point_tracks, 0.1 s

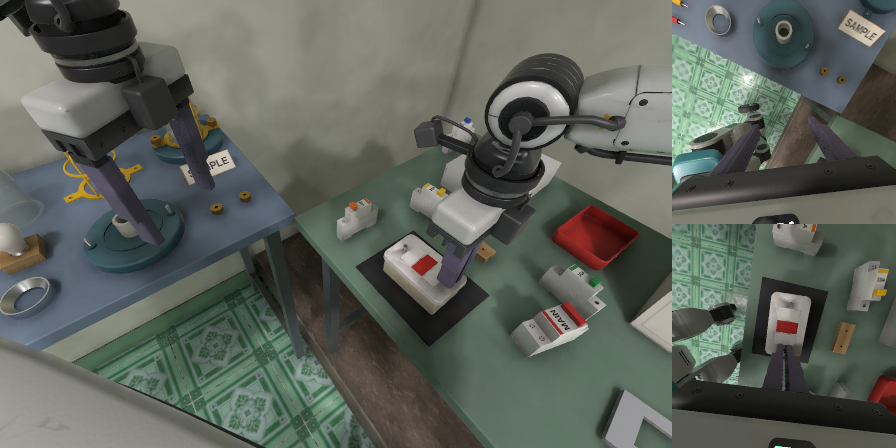R 164 72 455, 0 67 74, 78 -47 42, 5. L -196 -24 396, 1 67 75, 35 -70 62, 90. Base. Head 21 48. Camera 457, 0 -67 -74
0: (477.1, 216.2, 0.365)
1: (443.9, 278.4, 0.449)
2: (454.9, 268.9, 0.460)
10: (131.4, 115.7, 0.307)
11: (204.8, 177.1, 0.430)
12: (146.5, 235.8, 0.362)
base: (0.000, 0.000, 0.000)
head: (0.359, 0.838)

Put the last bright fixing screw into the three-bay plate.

0: (476.9, 217.3, 0.367)
1: (444.9, 278.1, 0.452)
2: (453.8, 270.4, 0.460)
10: (131.5, 115.7, 0.307)
11: (204.9, 177.1, 0.430)
12: (146.5, 235.8, 0.362)
